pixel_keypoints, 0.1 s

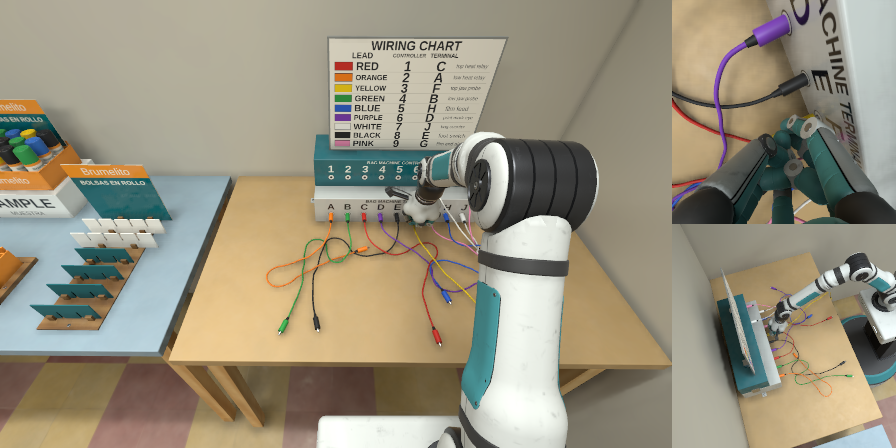R 242 1 953, 3 49 87, 98 -19 8, 14, tips 0 24 105, 10 -7 147, 6 9 147, 5 -10 126, 23 9 80. Base. Head 0 45. Camera 1557, 0 -71 -71

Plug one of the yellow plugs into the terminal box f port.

R586465501571499501585494502t500503493i511507504m507495500r507494488l497498513
